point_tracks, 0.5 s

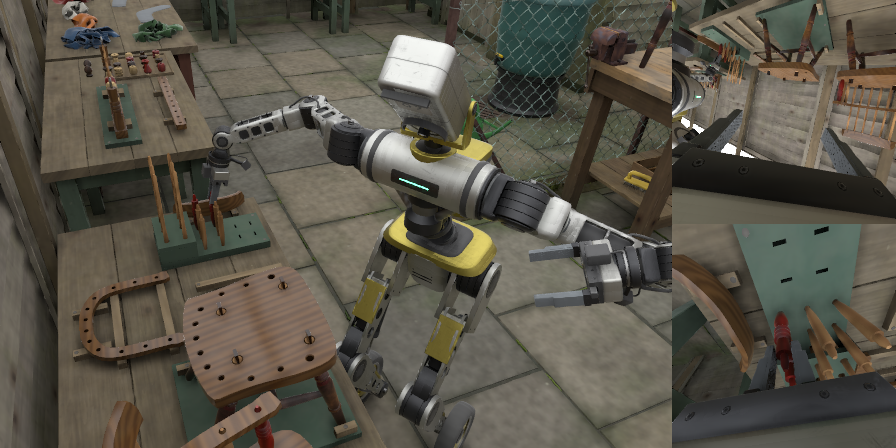R -393 -84 1732, -27 84 47, 38 54 -75, 21. L 352 92 946, -93 14 34, -21 56 -80, 110. Base. Camera 1089, 3 -81 -58
0: (217.6, 163.0, 1.675)
1: (209.9, 193.4, 1.747)
2: (212.7, 200.0, 1.716)
10: (614.4, 268.0, 0.904)
11: (541.5, 301.2, 0.894)
12: (534.9, 253.0, 0.998)
base: (0.000, 0.000, 0.000)

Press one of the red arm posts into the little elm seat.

0: (216.5, 151.5, 1.651)
1: (209.5, 184.5, 1.716)
2: (210.9, 187.6, 1.701)
10: (614.5, 267.9, 0.904)
11: (541.6, 301.1, 0.894)
12: (534.9, 252.9, 0.997)
